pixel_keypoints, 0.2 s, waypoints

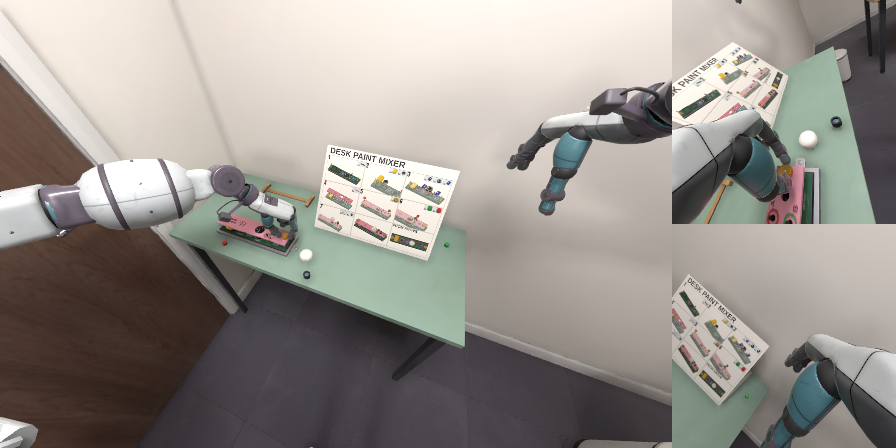R 393 -85 451, 0 67 74, 16 -73 67, 119, tips 21 -14 152, 30 130 154, 6 130 155. L -174 33 751, -1 65 76, -99 12 -11, 5, tips 17 -41 153, 29 -77 155, 9 -56 87. Base. Head 9 48. Camera 645, 0 -67 -74

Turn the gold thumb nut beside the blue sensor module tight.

R740346500 L441476501445514502449513500t497486499i504514497m500500500 B500500500 E500500
